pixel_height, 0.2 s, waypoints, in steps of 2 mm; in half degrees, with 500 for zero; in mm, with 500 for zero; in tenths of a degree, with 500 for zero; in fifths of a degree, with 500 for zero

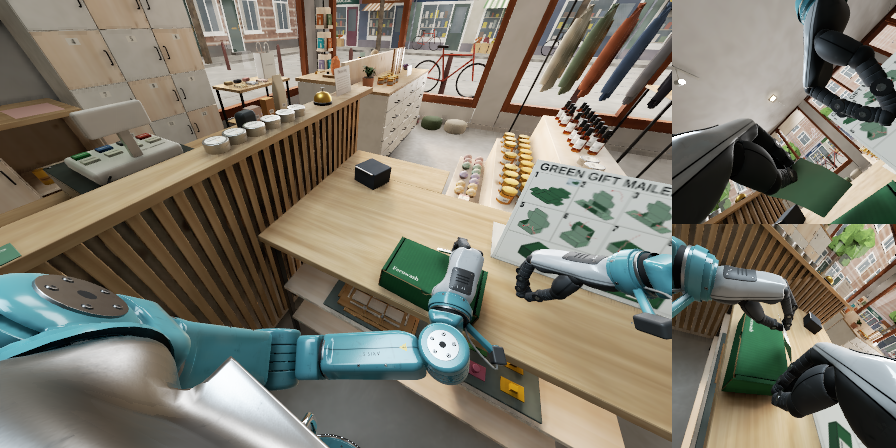R 371 392 231, -1 100 0, -40 0 92, 0, tips 14 42 124, 21 52 125, 4 50 125. L 266 373 312, 36 50 79, -21 87 -45, 0, tips 15 -41 124, 21 -52 125, 5 -51 125. Base. Head 33 42. Camera 1368, 0 67 74, 100 0 0

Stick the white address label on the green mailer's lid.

R526293487500501500501t500501499i500499500m500499500 L453260487t502492497i499508497m500504498 B500500500 E500500
